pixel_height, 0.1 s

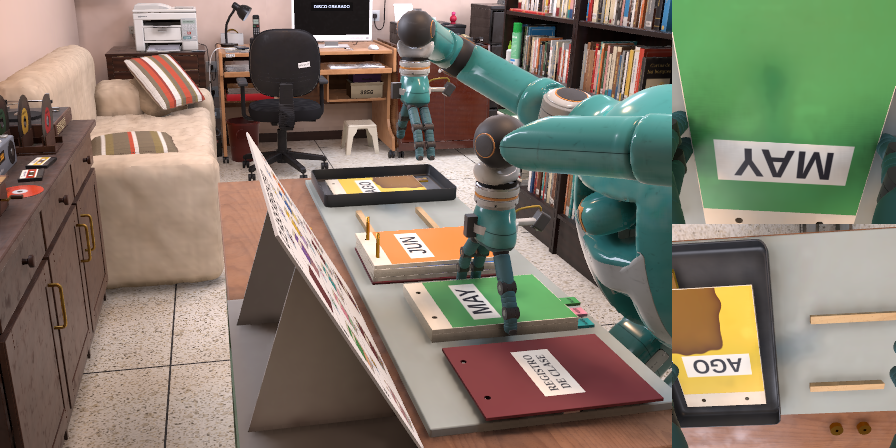R 156 348 1419, 1 100 1, 18 0 -98, 126, tips 0 -91 135, 12 90 136, -12 91 136. L 220 454 931, 0 100 1, 18 1 -98, 126, tips 0 82 141, 12 -81 142, -12 -81 142. Base. Camera 488, 0 34 94, 100 0 0

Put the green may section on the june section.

R411146140t500500500i500500500m500500500 L487297035t500493503i500505502m500506502
